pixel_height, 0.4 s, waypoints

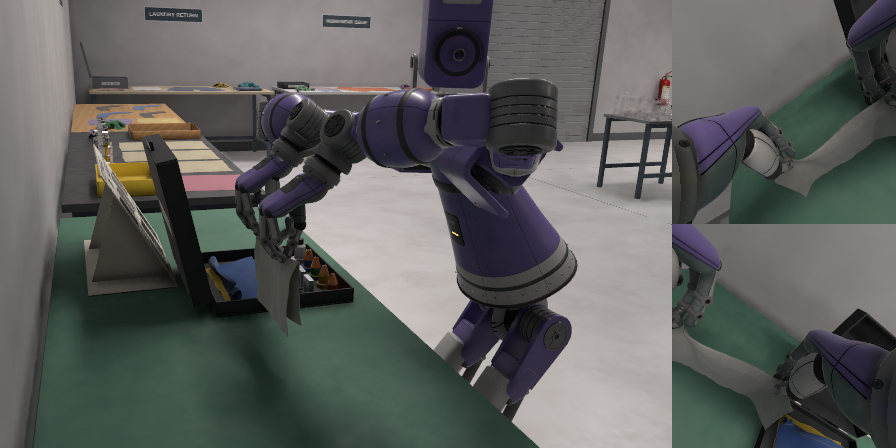R -137 350 1207, 0 100 0, -94 0 -35, 0, tips 15 37 125, 24 50 125, 4 48 125, -10 43 56. L -80 349 1053, 0 100 0, 94 0 34, 0, tips 16 -39 123, 24 -50 125, 5 -49 124, -10 -43 56. Base. Camera 556, 1 27 96, 100 -3 0

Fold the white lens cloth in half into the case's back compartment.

R257226206500502499500t501518494i498493497m501492496r500500500 L281252206500500500500t501489496i497505498m500506497r500500500 B500500500
